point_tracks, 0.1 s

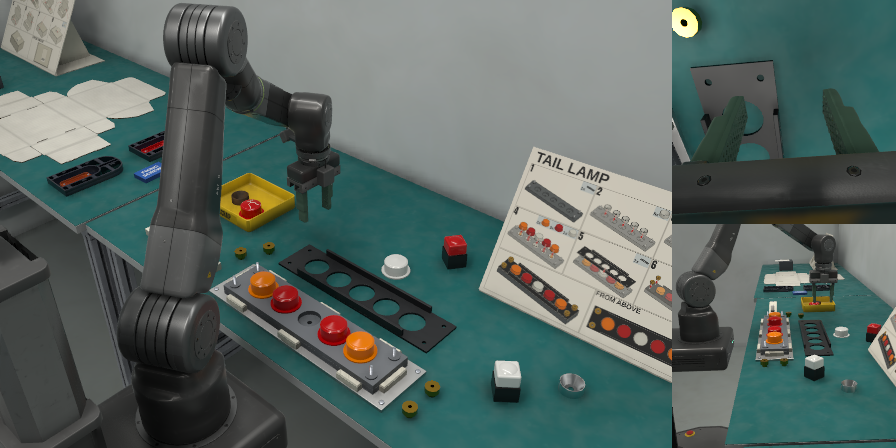R -44 -31 1501, 1 83 55, 69 -41 59, 58. Base. Camera 902, -2 -83 -55
0: (312.5, 158.7, 1.435)
1: (300.9, 215.7, 1.478)
2: (327.1, 201.2, 1.525)
base: (0.000, 0.000, 0.000)

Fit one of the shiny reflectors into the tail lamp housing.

0: (331.4, 166.7, 1.402)
1: (319.2, 224.8, 1.445)
2: (345.4, 209.7, 1.491)
